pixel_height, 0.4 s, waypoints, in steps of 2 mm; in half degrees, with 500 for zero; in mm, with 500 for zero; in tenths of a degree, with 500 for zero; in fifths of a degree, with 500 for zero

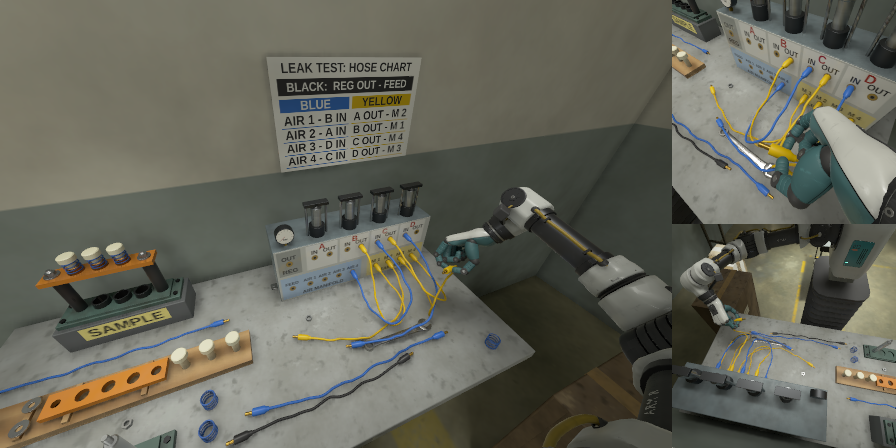R 295 461 453, -31 83 -46, -63 19 76, 2, tips 19 35 105, 19 59 107, 7 45 63, -10 43 56, -22 42 51. Base. Head -22 33. Camera 1500, 0 56 83, 100 0 0

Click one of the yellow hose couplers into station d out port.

R447262521489543478498t502521487i505478483m500500500r500499500l501500500
